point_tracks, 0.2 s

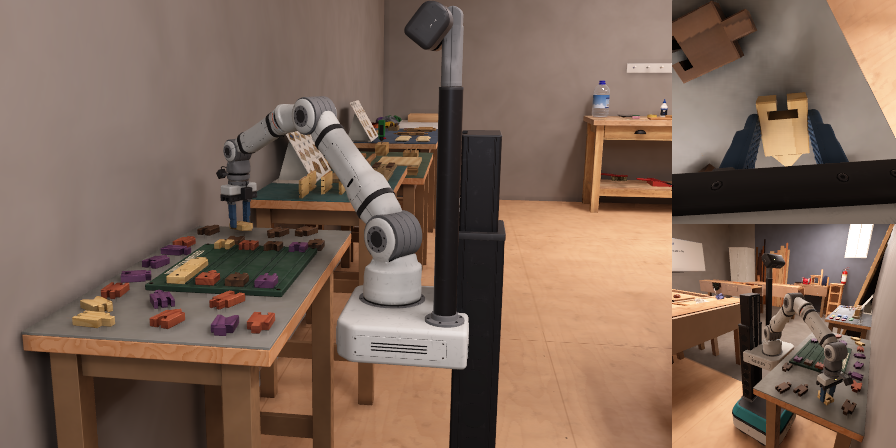R -298 -5 2288, 0 98 21, 64 -17 75, 43. Base. Camera 505, 0 -98 -21
0: (237.7, 183.1, 2.263)
1: (231.3, 223.1, 2.265)
2: (246.3, 219.8, 2.312)
base: (0.000, 0.000, 0.000)

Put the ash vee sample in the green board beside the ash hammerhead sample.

0: (236.0, 174.9, 2.236)
1: (231.4, 215.3, 2.239)
2: (243.1, 212.3, 2.283)
